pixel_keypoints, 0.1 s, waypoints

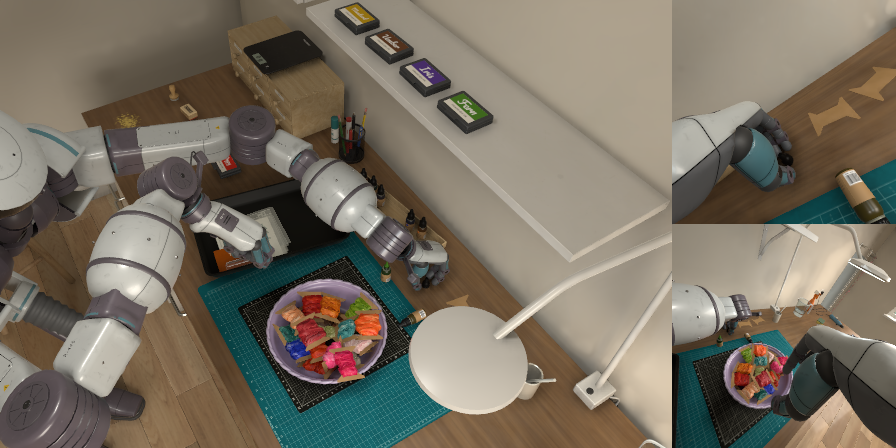R -181 67 1313, 6 55 83, 91 31 -28, 26, tips 21 26 153, 22 90 155, 9 54 93. L 234 148 1641, 0 65 76, -86 39 -34, 28, tips 21 -34 154, 33 -82 154, 9 -82 154. Camera 1359, 0 -65 -76

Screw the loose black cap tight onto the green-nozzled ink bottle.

R402500501405542500422551501t500500500i499500500m500501500 L593542502581589502594579501t500500500i500499500m500500500
